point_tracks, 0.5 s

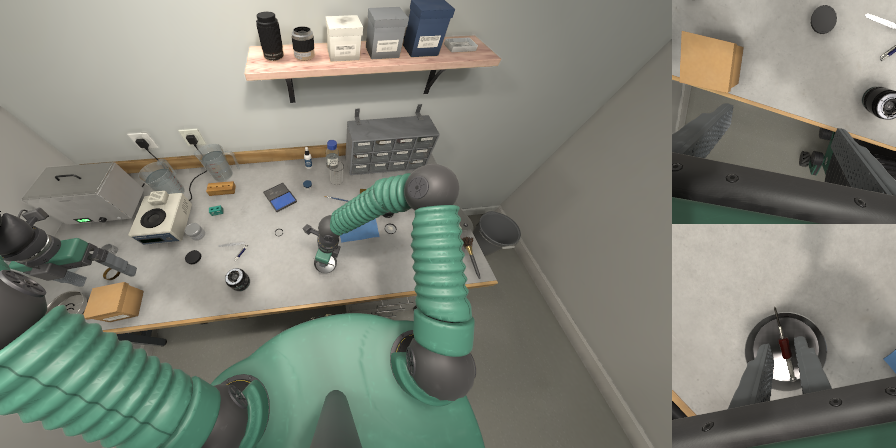R -46 142 873, -11 50 86, 30 -81 51, 25. L -593 133 576, 0 53 85, 98 -19 12, 110. Camera 848, 0 -53 -85
0: (325.7, 246.8, 0.771)
1: (321.4, 264.6, 0.862)
2: (325.2, 254.3, 0.885)
10: (54.6, 255.5, 0.474)
11: (131.4, 269.3, 0.583)
12: (75.9, 280.1, 0.568)

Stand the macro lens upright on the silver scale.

0: (320.7, 241.5, 0.726)
1: (313.1, 267.2, 0.804)
2: (323.5, 243.2, 0.855)
10: (54.8, 255.5, 0.474)
11: (131.6, 269.3, 0.583)
12: (76.0, 280.0, 0.568)
